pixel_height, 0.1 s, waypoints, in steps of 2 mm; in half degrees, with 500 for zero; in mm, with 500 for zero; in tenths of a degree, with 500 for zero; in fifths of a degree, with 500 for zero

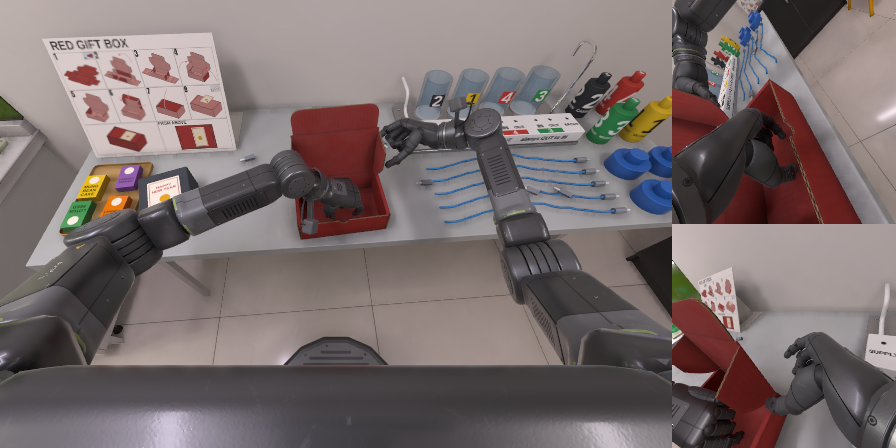R 118 480 513, -78 57 -26, -31 0 95, 47, tips 15 5 124, 15 89 125, 6 44 74, -10 40 66, -21 40 59. L 18 578 388, -2 98 18, -98 1 -17, 27, tips 14 -19 124, 15 -79 125, 6 -44 67, -10 -41 59, -21 -40 54. Base. Head 0 58. Camera 1455, 0 85 53, 100 0 0

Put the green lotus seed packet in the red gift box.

R395150493500500500492t500508500i500491500m500500498r500500499l500500499 L342211444499499501517t502513501i500493500m500500504r500500503l500501503 B500500500 E499497
